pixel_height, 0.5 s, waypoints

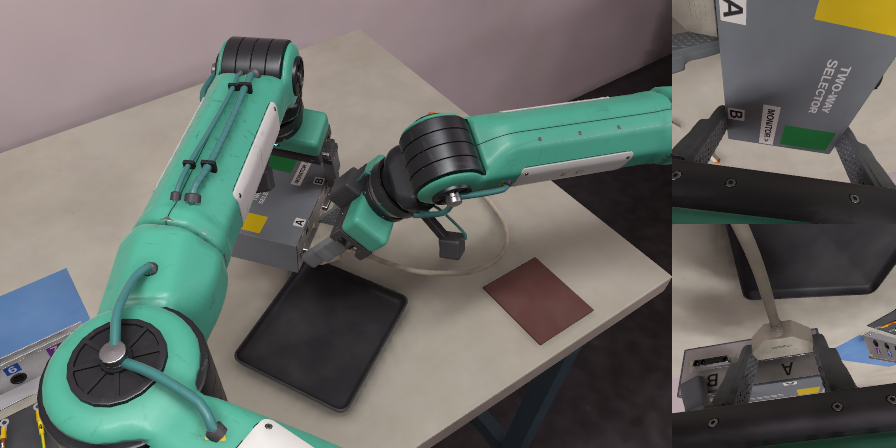R -15 594 523, -58 79 19, -30 1 -96, 53. L -55 577 630, 11 94 33, -96 0 29, 100. Camera 711, 0 74 68, 100 0 0

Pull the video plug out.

R332240117500505500491 L292167136499500500490
